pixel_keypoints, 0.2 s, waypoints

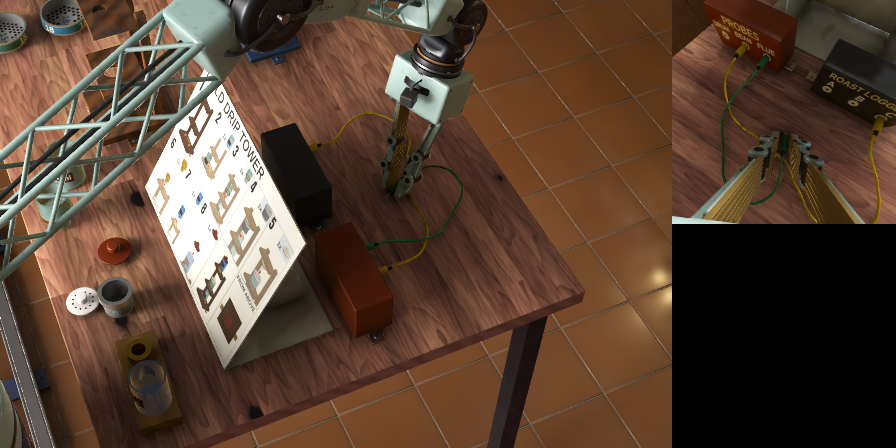R 112 -80 2024, -24 78 58, -73 -53 42, 21. Camera 1578, -1 -61 -79

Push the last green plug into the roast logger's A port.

R579349501570440501553423501
